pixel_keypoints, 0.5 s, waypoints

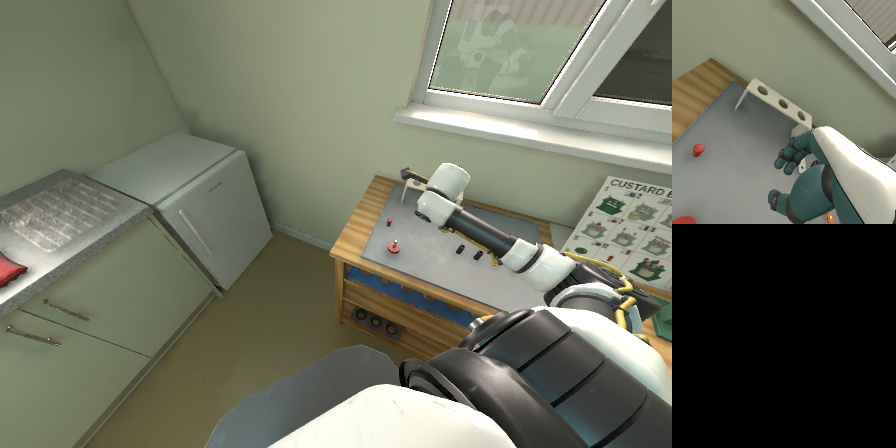R 302 -38 722, 1 66 75, 55 -63 55, 25, tips 15 27 124, 24 66 125, 6 67 125, -10 40 66, -22 39 59. Base. Head -25 48. Camera 1542, 0 -67 -74

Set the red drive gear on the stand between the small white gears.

R606437503591486506594477499t500500500i500501500m500501500r500500500l500500499 B499517523
